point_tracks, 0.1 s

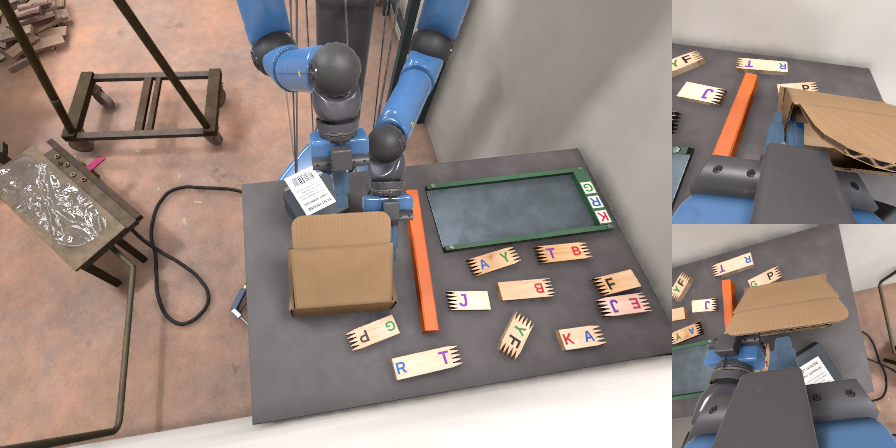R 10 -48 665, 5 81 58, -99 11 -6, 0. L 108 63 743, 4 98 17, -100 5 -4, 6. Base. Camera 1662, 3 -43 -90
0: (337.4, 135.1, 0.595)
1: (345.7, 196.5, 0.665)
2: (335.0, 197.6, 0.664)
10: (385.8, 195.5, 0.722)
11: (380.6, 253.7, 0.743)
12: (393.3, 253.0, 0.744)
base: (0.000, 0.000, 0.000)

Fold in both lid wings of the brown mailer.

0: (355.0, 140.7, 0.571)
1: (364.9, 198.7, 0.651)
2: (353.7, 200.3, 0.651)
10: (385.8, 195.8, 0.723)
11: (381.4, 254.0, 0.743)
12: (392.8, 253.3, 0.744)
